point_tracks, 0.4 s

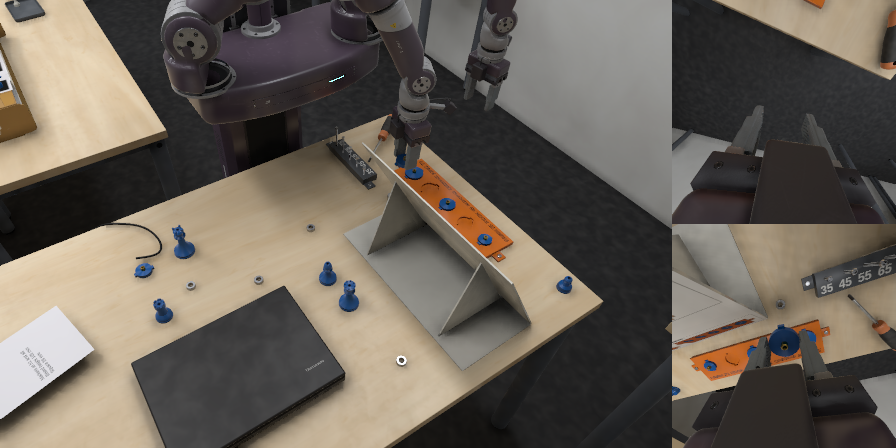R 167 -161 1239, -2 67 74, -42 -68 60, 42. L 378 -329 1359, -1 67 74, -67 -56 49, 56. Base. Camera 942, 0 -67 -75
0: (411.0, 115.3, 1.150)
1: (410.9, 164.3, 1.221)
2: (398.1, 148.6, 1.258)
10: (488.8, 57.0, 1.269)
11: (466.7, 92.0, 1.377)
12: (489.9, 104.8, 1.340)
base: (0.000, 0.000, 0.000)

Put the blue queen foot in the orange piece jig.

0: (438.0, 132.7, 1.203)
1: (436.9, 177.1, 1.277)
2: (423.7, 165.0, 1.307)
10: (488.8, 57.1, 1.269)
11: (466.7, 92.0, 1.378)
12: (489.9, 104.8, 1.340)
